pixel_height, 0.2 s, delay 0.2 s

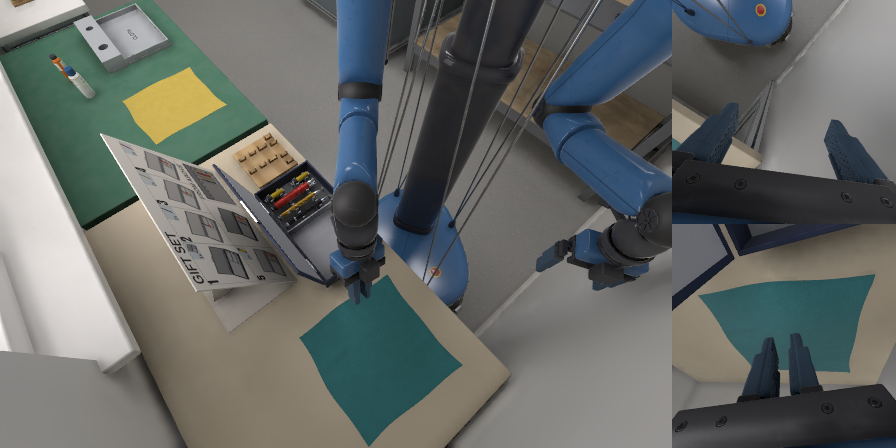R 29 653 169, 5 91 -42, 82 20 54, 16. L 437 613 196, 0 100 0, 93 0 -36, 94. Base. Camera 754, -3 89 45, 100 3 0

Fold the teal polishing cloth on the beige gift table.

R361301103506480512528 L547279133497509501460 B500500500
